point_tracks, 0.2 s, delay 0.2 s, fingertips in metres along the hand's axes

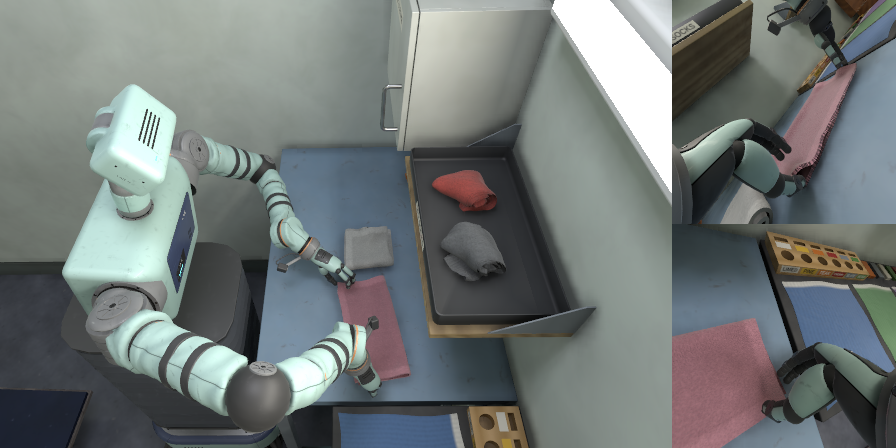R 67 350 1052, -10 22 97, 54 83 -13, 34, tips 13 16 104, 18 63 105, 3 63 105. L 15 160 1212, 39 71 59, -82 -3 58, 32, tips 13 -17 104, 18 -61 105, 3 -61 105. Base. Camera 1072, -2 -63 -77
0: (373.1, 378.3, 0.935)
1: (357.2, 362.4, 1.055)
2: (370.0, 382.8, 1.048)
3 thumb: (0.013, 0.016, 0.104)
4 index: (0.018, 0.063, 0.105)
5 middle: (0.003, 0.063, 0.105)
10: (322.4, 252.4, 1.141)
11: (332.6, 281.1, 1.227)
12: (348.4, 283.3, 1.197)
13 thumb: (0.013, -0.017, 0.104)
14 index: (0.018, -0.061, 0.105)
15 middle: (0.003, -0.061, 0.105)
base: (0.000, 0.000, 0.000)

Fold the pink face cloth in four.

0: (371.0, 380.8, 0.913)
1: (354.7, 367.3, 1.032)
2: (368.9, 387.6, 1.023)
5 middle: (0.004, 0.063, 0.105)
10: (317.5, 248.7, 1.143)
11: (325.9, 277.1, 1.231)
12: (341.5, 280.3, 1.202)
15 middle: (0.003, -0.062, 0.105)
